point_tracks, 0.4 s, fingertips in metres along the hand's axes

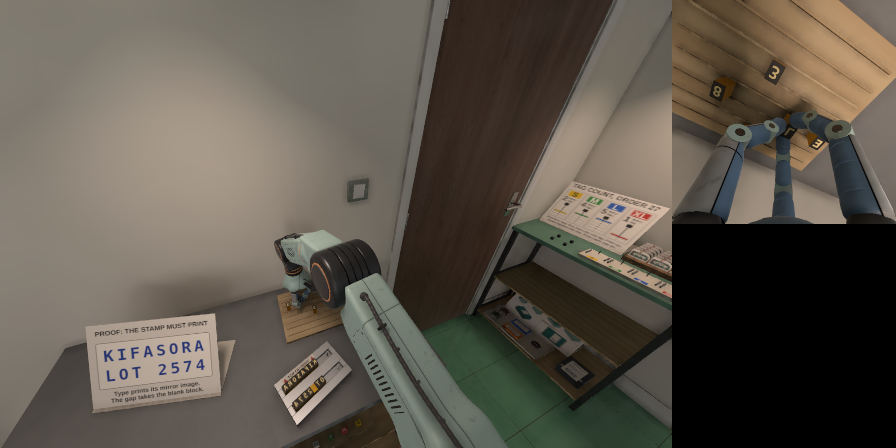R -132 284 845, 6 84 54, -93 25 -27, 11, tips 0 -6 145, 15 7 146, -16 8 146. Base. Camera 726, 0 -85 -52
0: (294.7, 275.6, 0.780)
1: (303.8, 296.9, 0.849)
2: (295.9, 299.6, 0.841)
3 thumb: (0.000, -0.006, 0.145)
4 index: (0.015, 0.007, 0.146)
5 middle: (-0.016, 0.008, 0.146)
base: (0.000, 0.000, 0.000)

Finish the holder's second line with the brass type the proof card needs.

0: (296.6, 274.7, 0.743)
1: (304.1, 297.6, 0.811)
2: (298.8, 299.6, 0.804)
3 thumb: (0.000, 0.002, 0.141)
4 index: (0.001, 0.001, 0.139)
5 middle: (-0.001, 0.001, 0.139)
